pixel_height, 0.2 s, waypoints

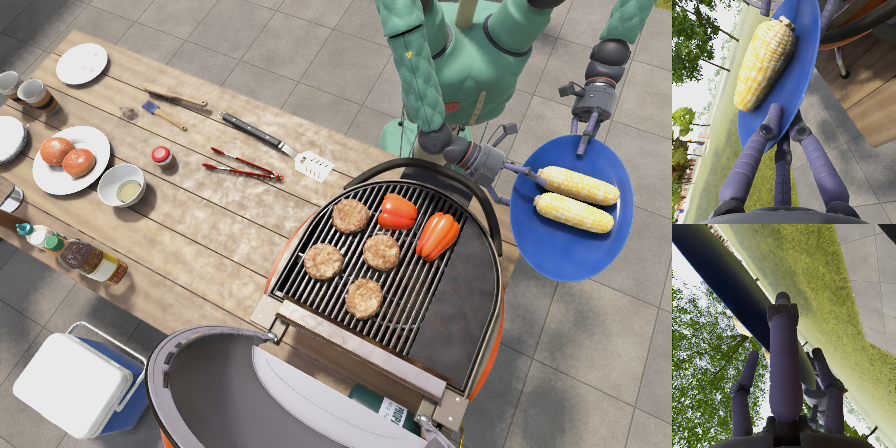R 374 864 425, 87 30 -40, -25 95 17, 83. L 501 861 514, -35 29 -89, -76 46 45, 12. Camera 1175, -7 92 38, 100 7 0

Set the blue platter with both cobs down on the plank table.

R527188311500500500444 L579150319493500501488
